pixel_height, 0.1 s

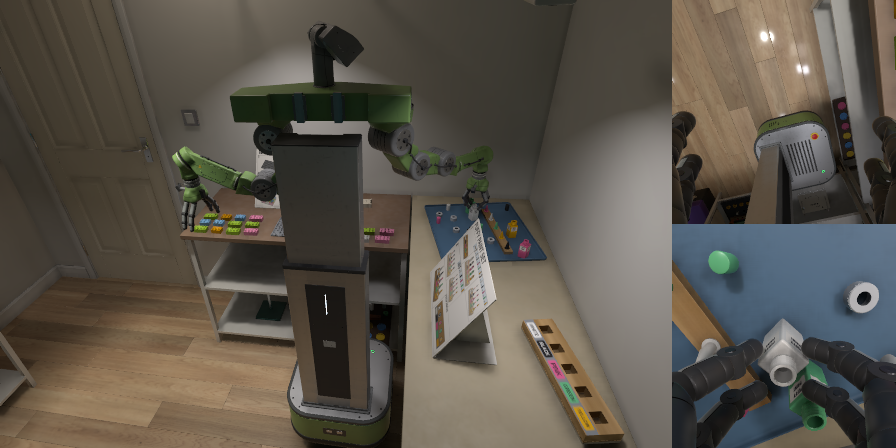R 590 981 1652, 2 100 5, -88 0 48, 28, tips 18 -23 146, 18 21 146, -18 22 146, -18 -21 146. L -579 830 1394, 0 100 0, 46 0 89, 126, tips 18 74 147, 18 -74 147, -18 -74 147, -18 74 147. Base. Camera 1061, -3 54 84, 100 5 0

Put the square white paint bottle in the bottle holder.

R473208062500500500485t500506499i500493499m500493498r500506498 L201217231 B500500500
